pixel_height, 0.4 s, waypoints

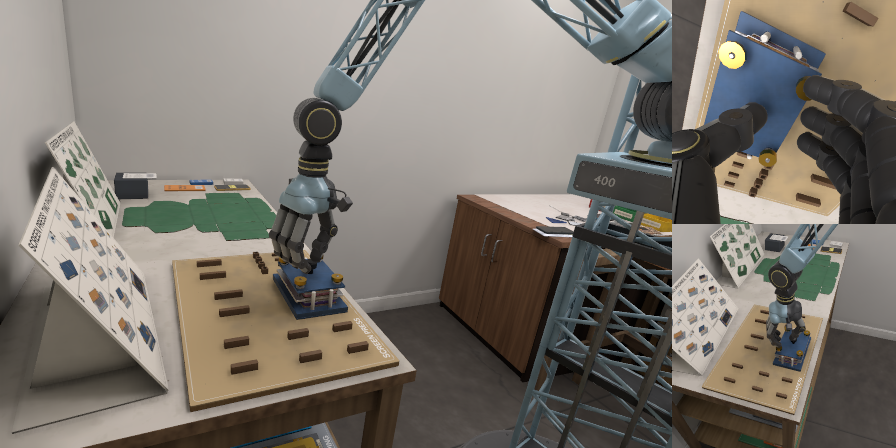R -31 345 790, 0 100 1, -71 0 -71, 31, tips 0 -28 176, 30 26 178, 0 26 178, -30 25 178. Camera 472, 3 32 95, 100 -9 0

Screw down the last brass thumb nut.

R302258128499398499501t500499500i500500500m500500500r500500500
